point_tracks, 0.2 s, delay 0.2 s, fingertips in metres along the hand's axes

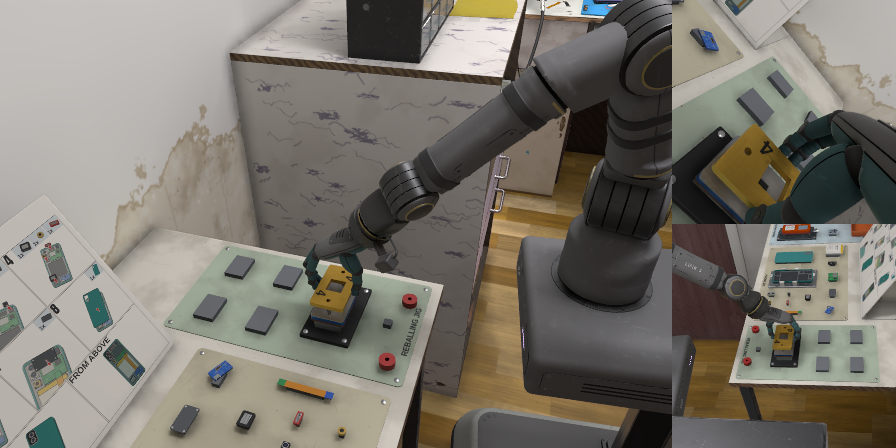R -1 95 864, 5 79 61, -95 -16 27, 49, tips 13 9 105, 18 70 105, 3 70 105. Base. Camera 660, -4 -80 -60
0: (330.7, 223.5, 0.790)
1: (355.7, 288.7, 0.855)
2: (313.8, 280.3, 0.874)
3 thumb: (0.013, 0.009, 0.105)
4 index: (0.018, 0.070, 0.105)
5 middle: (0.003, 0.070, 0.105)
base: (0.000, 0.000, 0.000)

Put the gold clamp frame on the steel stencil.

0: (330.4, 228.1, 0.794)
1: (351.2, 291.1, 0.861)
2: (318.3, 284.6, 0.876)
3 thumb: (0.014, 0.026, 0.103)
4 index: (0.018, 0.059, 0.104)
5 middle: (0.004, 0.061, 0.104)
